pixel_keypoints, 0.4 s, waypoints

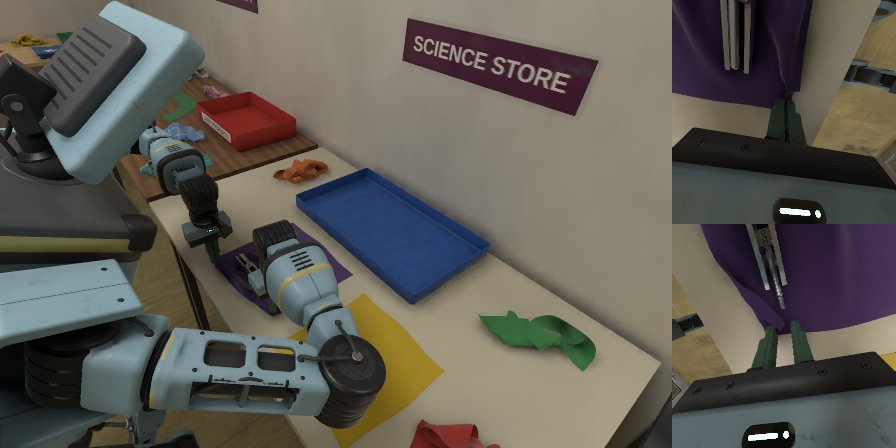R -135 185 876, -7 73 67, 80 -36 48, 20. L -327 88 1013, -2 79 61, -81 35 -48, 2. Base. Camera 714, 2 -79 -62

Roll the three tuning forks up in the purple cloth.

R440566501436621504447612498 L370495502374552500384545504
